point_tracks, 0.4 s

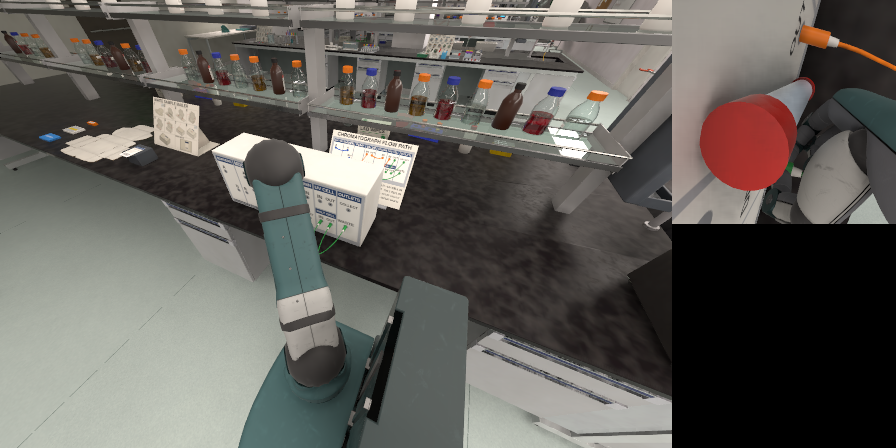R -222 -64 965, -47 -30 83, 36 79 49, 1, tips 16 35 106, 19 56 108, 7 45 63. Base. Head -66 46. Camera 1550, 0 -70 -72
0: (292.1, 216.0, 0.865)
1: (282.3, 206.2, 0.960)
2: (284.6, 210.2, 0.970)
3: (0.016, 0.035, 0.106)
4: (0.019, 0.056, 0.108)
5: (0.007, 0.045, 0.063)
base: (0.000, 0.000, 0.000)
head: (-1.149, 0.798)

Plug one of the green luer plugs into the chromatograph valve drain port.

0: (293.0, 214.5, 0.869)
1: (283.3, 204.9, 0.964)
2: (285.6, 208.9, 0.974)
3: (0.020, 0.052, 0.096)
4: (0.022, 0.039, 0.096)
head: (-1.147, 0.798)
